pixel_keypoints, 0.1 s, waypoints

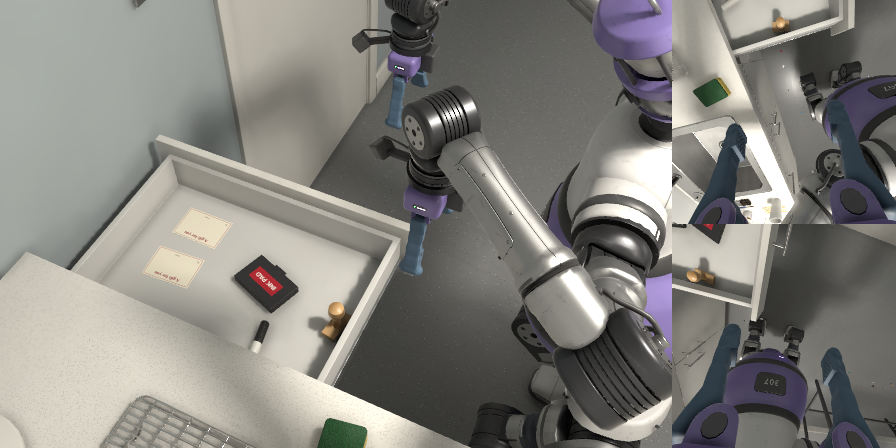R 123 -215 1273, 2 62 78, 44 -71 55, 100. L 123 14 995, 2 62 79, 44 -71 55, 100. Camera 1212, -2 -62 -79

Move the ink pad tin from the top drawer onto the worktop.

hold
